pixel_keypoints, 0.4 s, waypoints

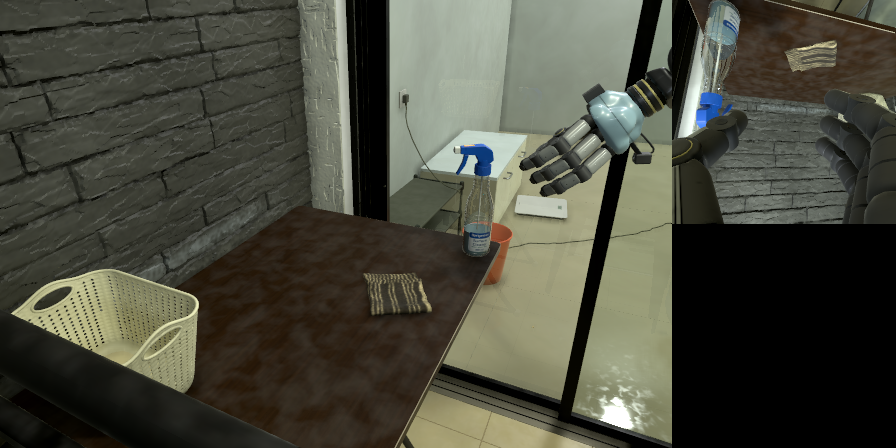R 380 -109 896, -70 52 50, -31 41 -86, 79, tips 0 -52 176, 30 50 178, 0 50 178, -30 50 178. Camera 1299, -5 -90 -43

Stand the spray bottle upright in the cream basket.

R768349584704384574708408576t500500500i500500500m500500500r500501500
